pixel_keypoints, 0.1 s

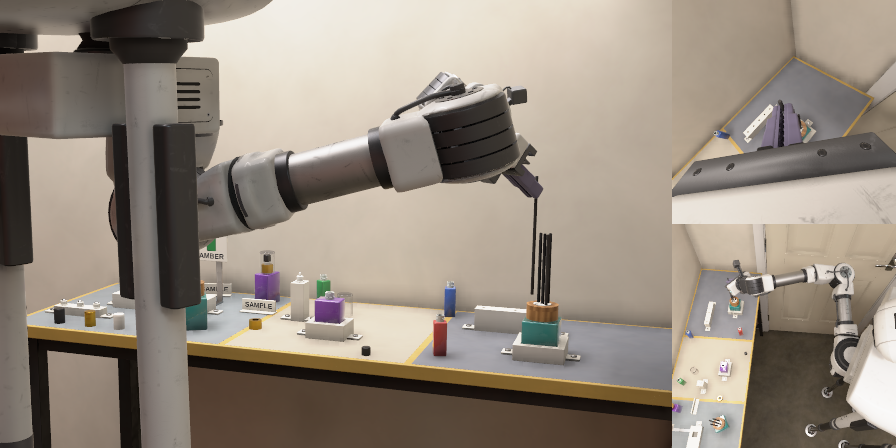R 306 -55 1428, 67 55 50, 53 13 -84, 4. Base. Camera 422, 0 -99 -14

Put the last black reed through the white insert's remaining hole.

R653383498694450496702452499 B500500500
